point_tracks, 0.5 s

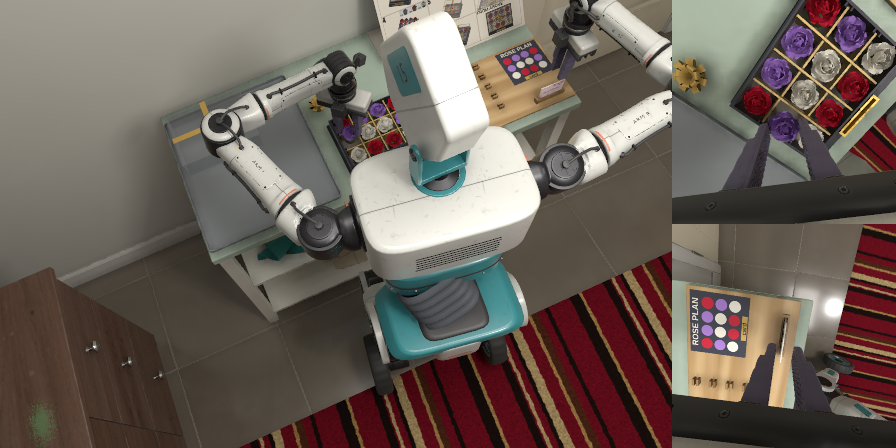R 573 -395 1558, 10 39 92, 38 83 -40, 22. L 34 -248 1598, 11 39 91, 92 30 -24, 40. Base. Camera 1461, -11 -39 -92
0: (570.3, 37.7, 1.448)
1: (554.2, 62.9, 1.566)
2: (562.9, 75.0, 1.549)
10: (343.9, 102.6, 1.488)
11: (358.7, 131.8, 1.590)
12: (337.6, 125.8, 1.605)
base: (0.000, 0.000, 0.000)

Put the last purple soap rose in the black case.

10: (345.1, 110.2, 1.517)
11: (359.0, 138.0, 1.621)
12: (339.7, 132.5, 1.634)
